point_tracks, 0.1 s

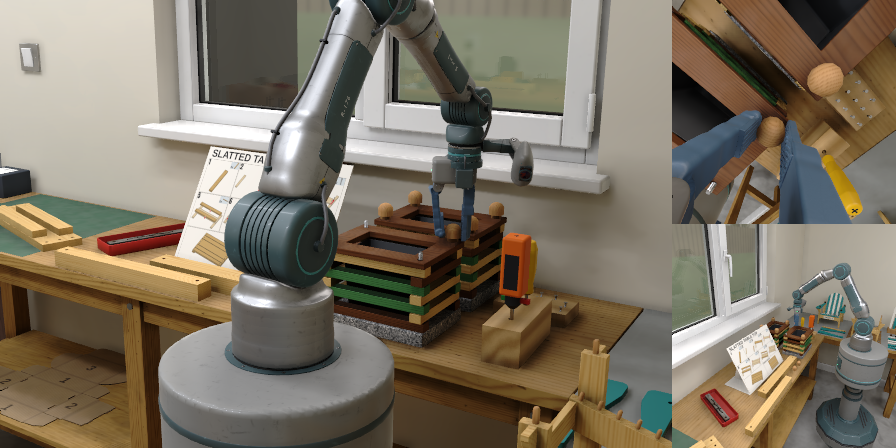R 243 18 1680, 0 96 27, 100 3 -9, 29. Base. Camera 647, 0 -96 -27
0: (462.6, 171.7, 1.648)
1: (447.1, 231.9, 1.682)
2: (472.7, 232.6, 1.678)
base: (0.000, 0.000, 0.000)

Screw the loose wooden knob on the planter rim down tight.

0: (462.7, 171.4, 1.647)
1: (449.8, 231.5, 1.682)
2: (470.3, 232.8, 1.674)
